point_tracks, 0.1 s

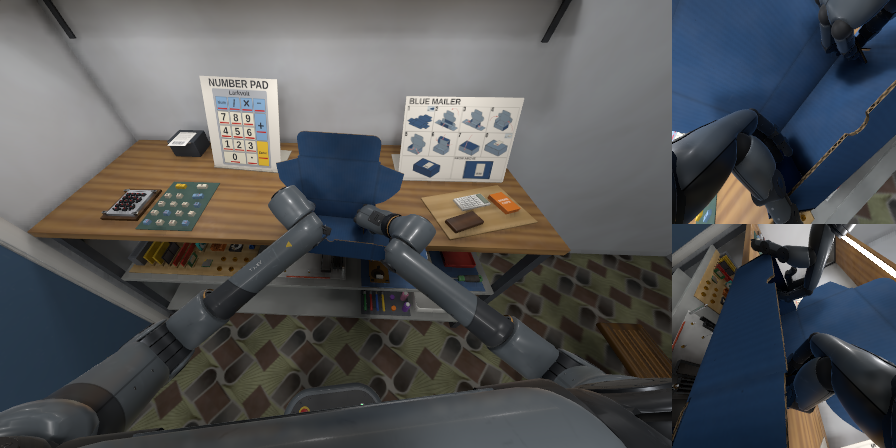R 93 5 708, 6 15 99, -82 -56 13, 0, tips 12 39 122, 24 50 124, 6 52 126, -14 43 56. L -104 10 682, -25 60 76, -22 73 -65, 69, tips 7 27 114, 25 -58 123, 6 -59 123, -13 -43 68. Base. Head -6 49. Camera 1434, 0 -66 -75
0: (367.8, 218.3, 0.589)
1: (367.2, 226.4, 0.706)
2: (361.9, 222.8, 0.709)
3: (0.012, 0.039, 0.122)
4: (0.024, 0.050, 0.124)
5: (0.006, 0.052, 0.126)
6: (-0.014, 0.043, 0.056)
10: (306.9, 199.4, 0.591)
11: (295.8, 237.5, 0.653)
12: (305.3, 216.0, 0.711)
13: (0.007, 0.027, 0.114)
14: (0.025, -0.058, 0.123)
15: (0.006, -0.059, 0.123)
16: (-0.013, -0.043, 0.068)
base: (0.000, 0.000, 0.000)
head: (-0.100, 0.862)

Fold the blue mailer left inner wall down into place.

0: (367.8, 217.5, 0.590)
1: (366.9, 226.4, 0.707)
2: (361.6, 222.9, 0.710)
3: (0.020, 0.064, 0.110)
4: (0.023, 0.036, 0.118)
5: (0.006, 0.034, 0.116)
10: (307.0, 204.5, 0.616)
11: (296.3, 242.0, 0.673)
12: (305.7, 222.2, 0.733)
13: (0.008, 0.025, 0.115)
15: (0.006, -0.060, 0.123)
16: (-0.013, -0.042, 0.068)
head: (-0.102, 0.862)
